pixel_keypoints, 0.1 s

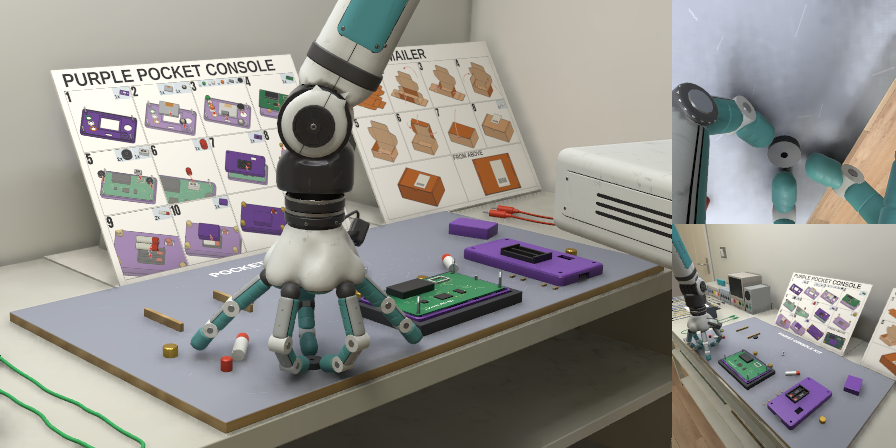R -24 143 1090, -2 97 25, 14 25 -96, 31, tips 0 -24 133, 113 -36 129, 14 19 133, -14 19 132, -113 -37 129. Base. Camera 424, 2 -97 -25

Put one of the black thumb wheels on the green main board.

R477543501472696503479727499i500500500m500500500r500500500l500500500 B500500500
